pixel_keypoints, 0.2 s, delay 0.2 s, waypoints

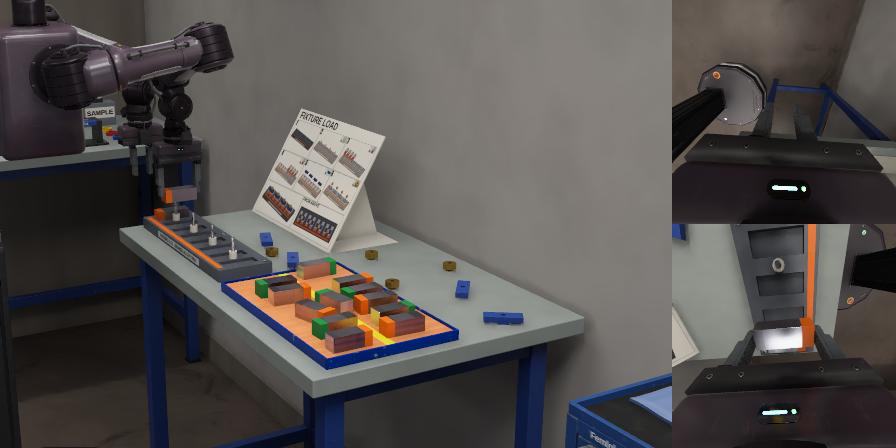R -384 -83 2598, 0 96 28, -87 14 -47, 79. L -515 -144 2829, 0 96 28, 87 -14 47, 29. Base. Camera 744, 0 -96 -28

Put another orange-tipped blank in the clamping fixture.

R341385502360453501327459503 L305352500316417500298420500 B500500500
